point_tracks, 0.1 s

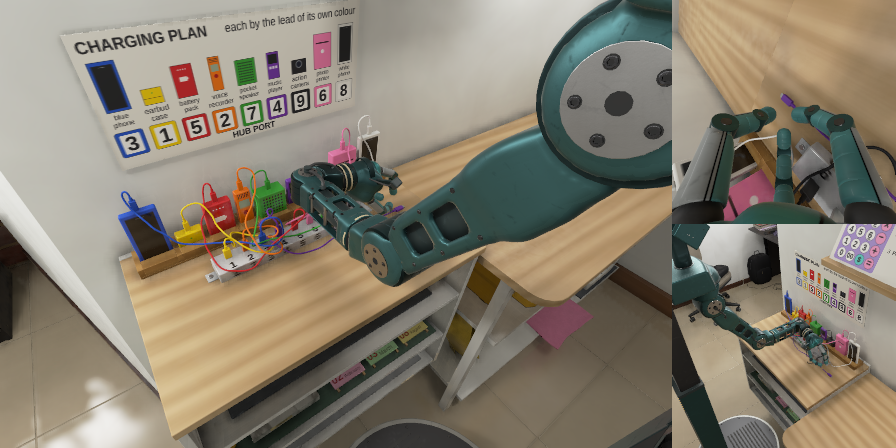R 123 -65 869, 58 26 77, -63 74 22, 23, tips 0 -20 153, 17 10 152, -17 10 153. Base. Camera 592, 1 -74 -67
0: (359.2, 178.8, 0.777)
1: (391.2, 189.7, 0.864)
2: (379.6, 203.0, 0.874)
3: (0.000, -0.020, 0.153)
4: (0.017, 0.010, 0.152)
5: (-0.017, 0.010, 0.153)
base: (0.000, 0.000, 0.000)

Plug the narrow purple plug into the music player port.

0: (358.3, 182.3, 0.783)
1: (391.0, 191.1, 0.869)
2: (380.5, 204.9, 0.878)
4: (0.016, 0.010, 0.152)
5: (-0.018, 0.010, 0.153)
